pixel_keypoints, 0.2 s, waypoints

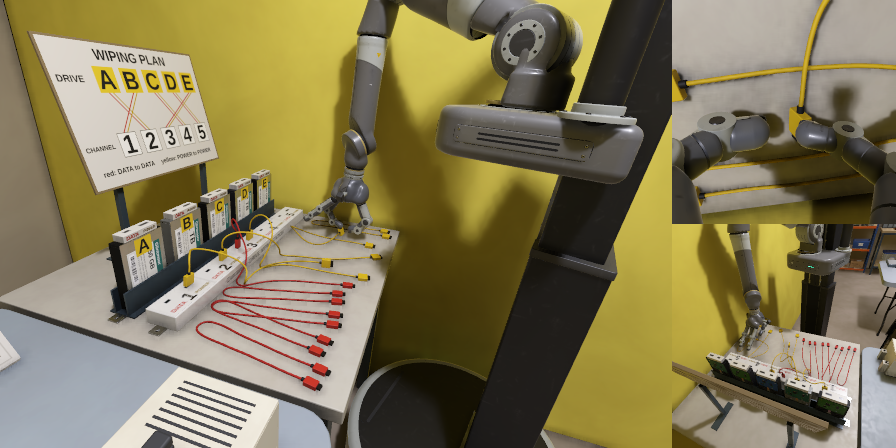R 28 18 1064, -13 90 41, -89 -29 35, 19, tips 0 -23 158, 30 125 157, 0 19 158, -30 124 157. Base. Camera 454, 8 -92 -39

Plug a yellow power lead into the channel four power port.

R511455504513511503499504506t500500500i500501500m500505504r500500500 B500500500
